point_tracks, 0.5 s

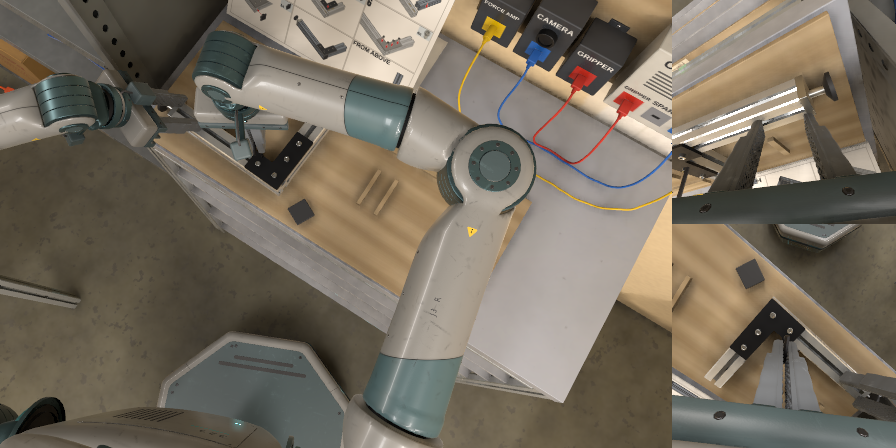R -134 -135 933, 0 22 98, -100 -3 0, 4. L -275 -207 1029, 44 -13 89, -60 -78 18, 50. Base. Camera 1867, 1 -24 -97
0: (244.4, 113.3, 0.816)
1: (262.9, 143.0, 0.933)
2: (248.5, 142.6, 0.933)
10: (138.3, 108.2, 0.922)
11: (176.8, 97.9, 1.035)
12: (197.5, 126.1, 1.022)
base: (0.000, 0.000, 0.000)

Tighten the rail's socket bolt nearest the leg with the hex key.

0: (255.0, 109.8, 0.817)
1: (265.9, 135.3, 0.936)
2: (261.3, 145.6, 0.932)
10: (139.7, 109.1, 0.926)
11: (177.9, 98.9, 1.039)
12: (198.4, 127.0, 1.026)
